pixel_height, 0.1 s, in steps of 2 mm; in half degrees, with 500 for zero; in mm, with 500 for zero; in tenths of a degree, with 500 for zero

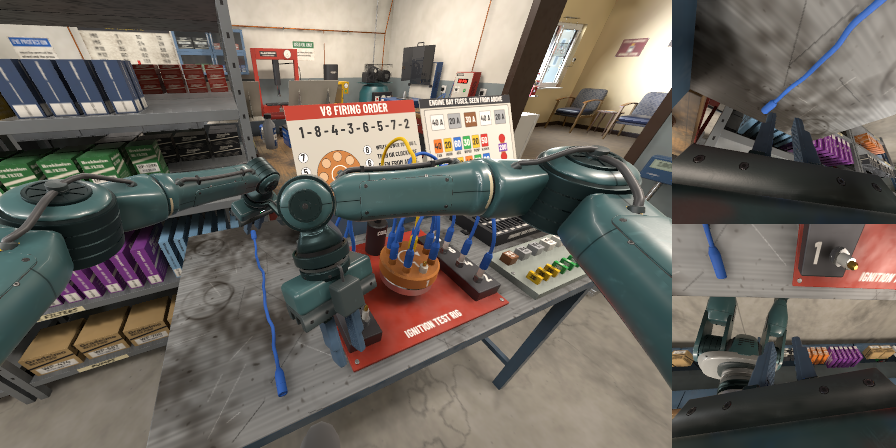R 16 320 175, 24 91 -33, 79 1 61, 23. L -236 377 551, -36 87 33, -67 0 -74, 23. Base. Camera 1341, 0 55 83, 100 0 0

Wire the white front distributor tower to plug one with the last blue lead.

R323352504496509497500 L249222483507516507500 B500500500
